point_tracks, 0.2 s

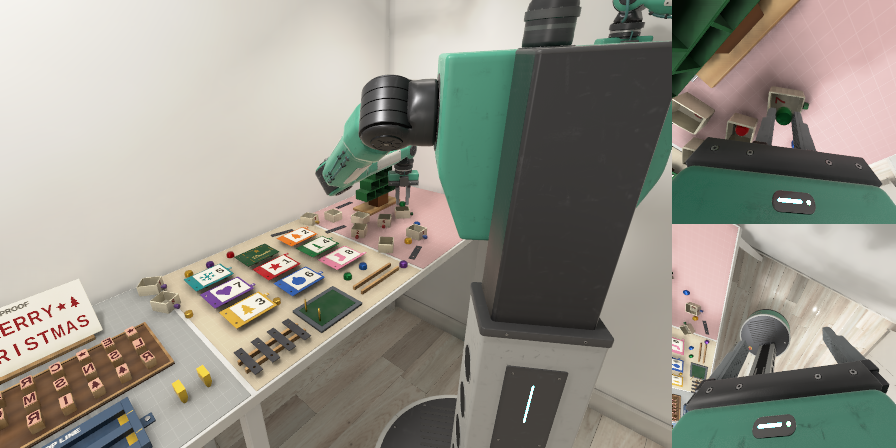R 725 -358 937, 5 90 43, 98 4 -20, 110. L 260 -88 1387, 5 90 43, 100 -1 -9, 25. Base. Camera 1366, -6 -90 -43
0: (622.6, 36.6, 0.886)
1: (581.7, 88.7, 0.950)
2: (637.6, 86.7, 0.924)
10: (402.3, 171.0, 1.336)
11: (407.2, 200.5, 1.385)
12: (395.6, 200.7, 1.389)
base: (0.000, 0.000, 0.000)

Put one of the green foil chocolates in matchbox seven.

0: (622.6, 36.6, 0.886)
1: (581.8, 88.7, 0.950)
2: (637.6, 86.7, 0.924)
10: (402.6, 174.2, 1.343)
11: (406.9, 203.3, 1.393)
12: (396.0, 203.5, 1.396)
